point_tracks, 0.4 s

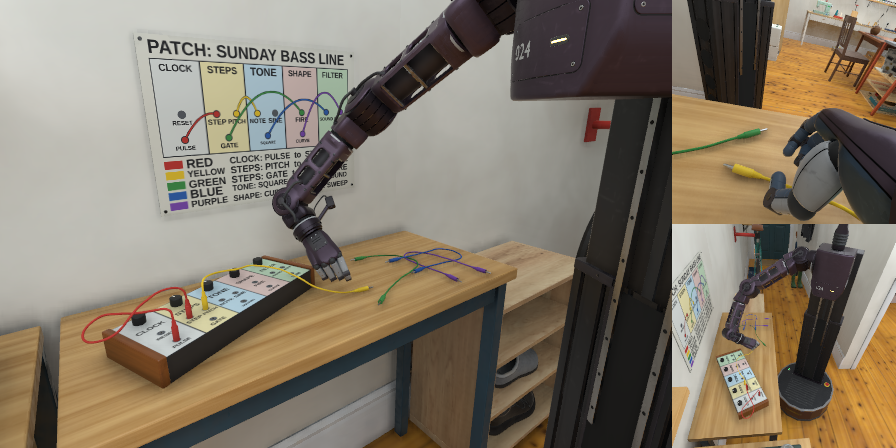R 22 113 805, 47 80 38, 30 26 -92, 11, tips 14 23 90, 14 56 92, 6 37 62, -8 34 55, -18 33 50. Base. Camera 378, -2 -96 -28
0: (317.8, 231.8, 0.759)
1: (342.8, 273.3, 0.819)
2: (347.4, 279.0, 0.791)
3: (0.014, 0.023, 0.090)
4: (0.014, 0.056, 0.092)
5: (0.006, 0.037, 0.062)
6: (-0.008, 0.034, 0.055)
7: (-0.018, 0.033, 0.050)
base: (0.000, 0.000, 0.000)

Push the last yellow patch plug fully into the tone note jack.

0: (333.3, 246.0, 0.771)
1: (354.9, 285.1, 0.836)
2: (361.1, 291.0, 0.808)
4: (0.014, 0.057, 0.092)
7: (-0.018, 0.033, 0.049)
